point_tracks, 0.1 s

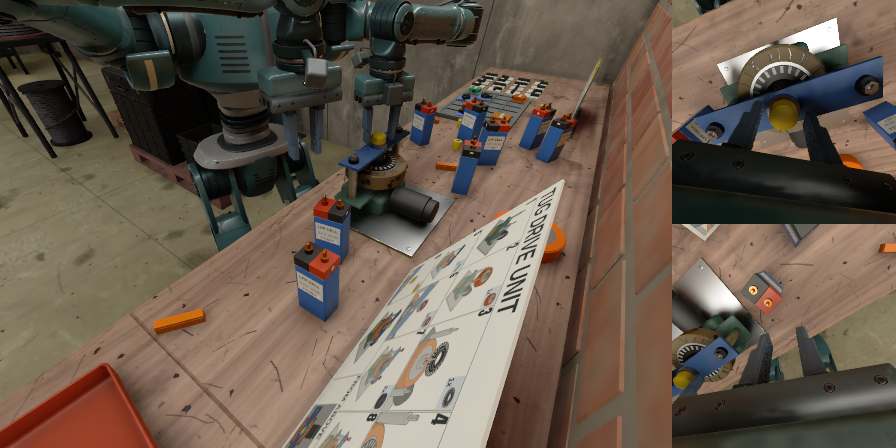R -50 -123 501, -1 77 64, -85 33 -41, 30. L 94 -192 673, -2 77 64, 93 -22 29, 48. Base. Camera 1315, 1 -77 -64
0: (299.2, 66.5, 0.424)
1: (317.4, 143.8, 0.511)
2: (290.2, 150.8, 0.491)
10: (384.4, 75.7, 0.597)
11: (391.6, 132.7, 0.683)
12: (363.7, 137.0, 0.663)
base: (0.000, 0.000, 0.000)

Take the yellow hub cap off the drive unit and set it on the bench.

10: (384.4, 75.5, 0.597)
11: (383.6, 133.8, 0.677)
12: (372.0, 135.6, 0.669)
